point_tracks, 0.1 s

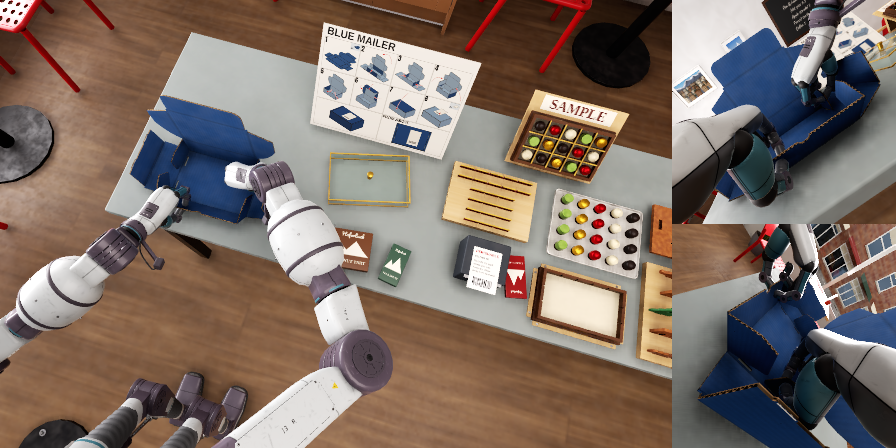R -238 -131 1180, 12 -11 99, -96 -25 9, 0, tips 25 46 133, 29 65 135, 9 56 78. L -430 -54 1156, 13 -9 99, -36 92 13, 0, tips 25 -46 132, 28 -67 135, 9 -56 79. Base. Camera 1936, 2 -29 -96
0: (237.9, 177.6, 1.061)
1: (255.9, 178.4, 1.179)
2: (249.3, 176.7, 1.181)
3: (0.025, 0.046, 0.133)
4: (0.029, 0.065, 0.135)
5: (0.009, 0.056, 0.078)
10: (159.3, 205.7, 1.038)
11: (181.9, 207.0, 1.157)
12: (184.1, 200.5, 1.155)
13: (0.025, -0.046, 0.132)
14: (0.028, -0.067, 0.135)
15: (0.009, -0.056, 0.079)
base: (0.000, 0.000, 0.000)

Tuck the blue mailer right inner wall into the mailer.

0: (237.9, 181.8, 1.067)
1: (256.2, 178.9, 1.183)
2: (249.6, 177.2, 1.185)
3: (0.025, 0.058, 0.128)
4: (0.031, 0.049, 0.124)
10: (164.1, 195.0, 1.042)
11: (183.2, 203.8, 1.161)
12: (186.0, 197.3, 1.161)
13: (0.026, -0.059, 0.126)
14: (0.030, -0.053, 0.127)
15: (0.009, -0.055, 0.080)
